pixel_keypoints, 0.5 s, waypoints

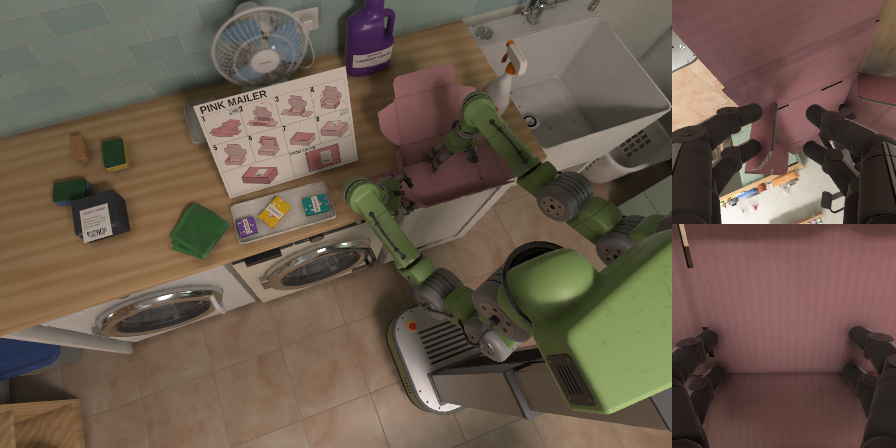R 367 -209 1277, -2 36 93, -95 29 -14, 112, tips 18 -64 147, 18 63 147, -18 63 146, -18 -64 146. L 205 -86 1183, 57 -6 82, -8 -100 -1, 36, tips 18 26 147, 18 -26 147, -18 -29 147, -18 26 146. Base. Camera 2021, 2 -36 -93

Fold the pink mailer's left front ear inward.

R621376511629398507595415514t500500500i500497502m500500500r500500500 L565431503581429506581449503t500495500i500505500m500507500r500496501 B500500500
